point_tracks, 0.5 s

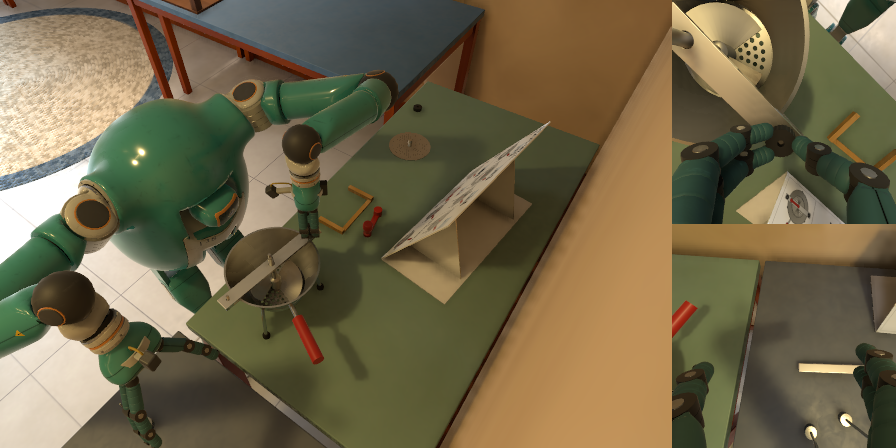R -242 265 716, 48 72 51, -46 70 -55, 126, tips 0 -75 146, 12 74 147, -12 74 147. L -56 2 1020, 3 63 77, -2 -77 63, 15, tips 0 16 144, 12 -18 145, -12 -16 145. Base. Camera 967, -2 -62 -78
0: (125.7, 347.8, 0.655)
1: (209.0, 352.3, 0.756)
2: (148.6, 436.7, 0.676)
3: (0.000, -0.075, 0.146)
4: (0.012, 0.074, 0.147)
5: (-0.012, 0.074, 0.147)
10: (305.6, 186.4, 0.927)
11: (310.0, 217.7, 1.032)
12: (309.8, 230.0, 1.009)
13: (0.000, 0.016, 0.144)
14: (0.012, -0.018, 0.145)
15: (-0.012, -0.016, 0.145)
base: (0.000, 0.000, 0.000)

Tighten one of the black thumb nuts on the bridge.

0: (125.6, 347.8, 0.655)
1: (208.8, 352.3, 0.756)
2: (148.4, 436.7, 0.676)
10: (305.9, 186.4, 0.927)
11: (310.4, 220.3, 1.027)
12: (309.8, 227.4, 1.014)
13: (0.000, -0.009, 0.131)
14: (0.012, 0.002, 0.137)
15: (-0.012, 0.002, 0.137)
